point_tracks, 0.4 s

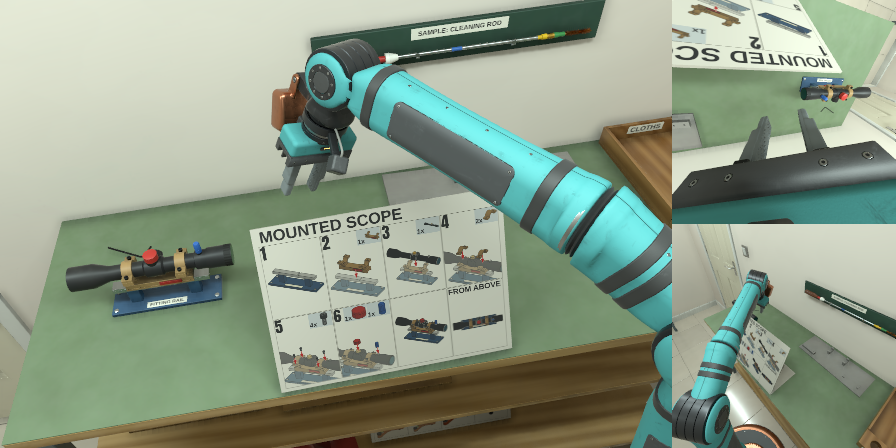R -59 -65 929, -31 62 72, -84 18 -52, 39. Base. Camera 1757, -7 -69 -72
0: (320.3, 129.7, 0.843)
1: (314.3, 181.0, 0.944)
2: (283.3, 186.0, 0.914)
base: (0.000, 0.000, 0.000)

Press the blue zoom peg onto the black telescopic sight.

0: (384.0, 113.9, 0.859)
1: (356.9, 176.8, 0.935)
2: (351.7, 187.5, 0.881)
